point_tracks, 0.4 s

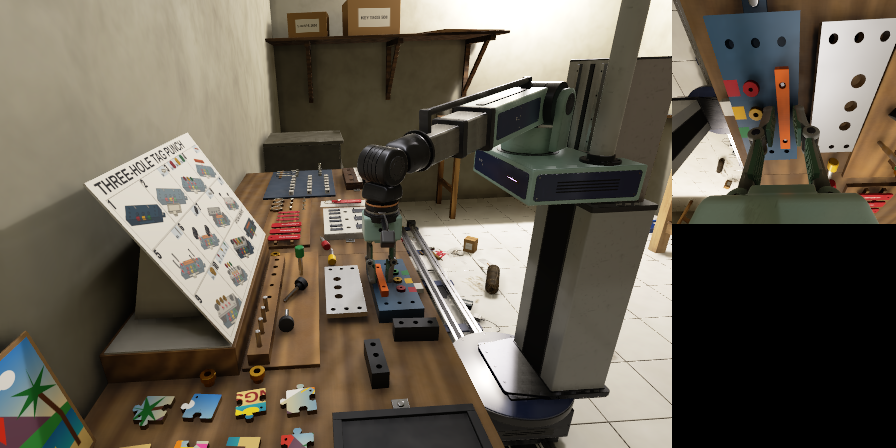R 92 103 794, 3 93 37, -100 4 -3, 22. Base. Camera 443, -3 -93 -37
0: (380.5, 218.7, 0.749)
1: (389.9, 272.5, 0.794)
2: (369.5, 273.5, 0.793)
base: (0.000, 0.000, 0.000)

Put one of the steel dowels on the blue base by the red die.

0: (375.2, 208.0, 0.732)
1: (383.4, 263.7, 0.777)
2: (366.0, 264.4, 0.777)
